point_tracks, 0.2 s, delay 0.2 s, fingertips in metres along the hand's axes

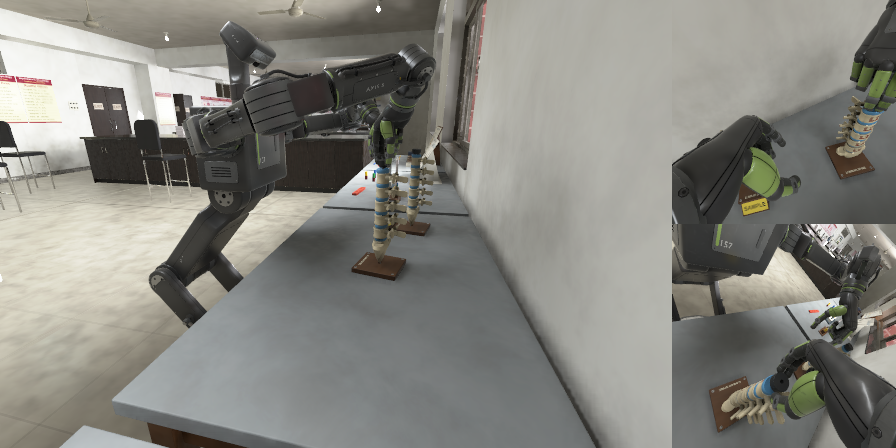R 120 -160 786, 2 95 32, -24 -31 92, 30, tips 15 24 124, 23 69 125, 7 69 126, -10 40 65, -21 39 59. L 148 -221 989, -13 99 -9, -95 -9 31, 32, tips 15 -14 124, 15 -79 125, 7 -44 74, -10 -40 66, -22 -40 59. Base. Camera 391, -1 -95 -31
0: (385.0, 107.2, 0.748)
1: (387.2, 159.8, 0.763)
2: (379.6, 157.4, 0.809)
3 thumb: (0.015, 0.024, 0.124)
4 index: (0.023, 0.069, 0.125)
5 middle: (0.007, 0.069, 0.126)
6 ring: (-0.010, 0.040, 0.065)
7 little: (-0.021, 0.039, 0.059)
10: (386.6, 115.6, 1.000)
11: (374.1, 152.2, 0.997)
12: (390.7, 152.6, 0.981)
13 thumb: (0.015, -0.014, 0.124)
14 index: (0.015, -0.079, 0.125)
15 middle: (0.007, -0.044, 0.074)
16 ring: (-0.010, -0.040, 0.066)
17 little: (-0.022, -0.040, 0.059)
base: (0.000, 0.000, 0.000)

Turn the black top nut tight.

0: (385.2, 107.4, 0.750)
1: (391.6, 159.5, 0.771)
2: (375.3, 157.9, 0.804)
3 thumb: (0.014, 0.024, 0.124)
10: (386.6, 115.7, 1.001)
11: (374.0, 152.3, 0.999)
12: (390.7, 152.7, 0.982)
13 thumb: (0.015, -0.014, 0.125)
